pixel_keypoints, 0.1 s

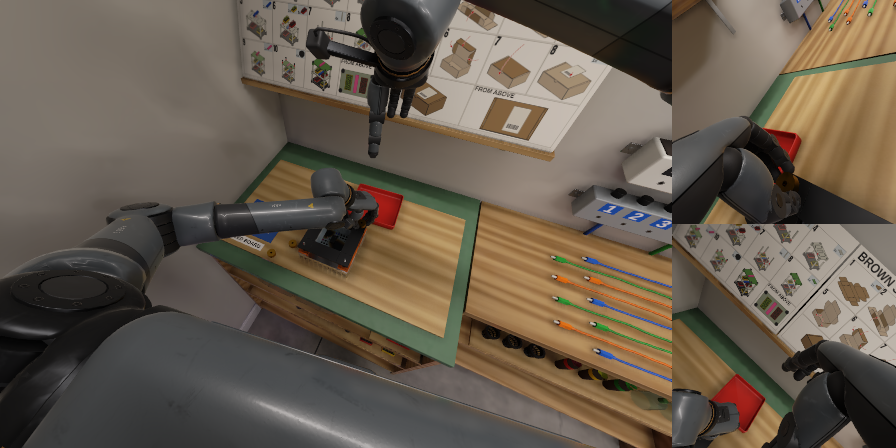R 77 -168 426, 0 56 83, 27 -80 54, 96, tips 17 -13 122, 29 106 123, 6 107 125, -18 107 121. L 80 -4 737, 0 58 82, -87 41 -29, 18, tips 16 -28 123, 25 -63 124, 6 -63 124, -13 -41 58. Base. Head 16 56. Camera 712, 0 -56 -83

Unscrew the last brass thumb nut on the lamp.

R557237498538387499549329499 L529457499524499500527492500t503483495i499506498m500507498r500499498
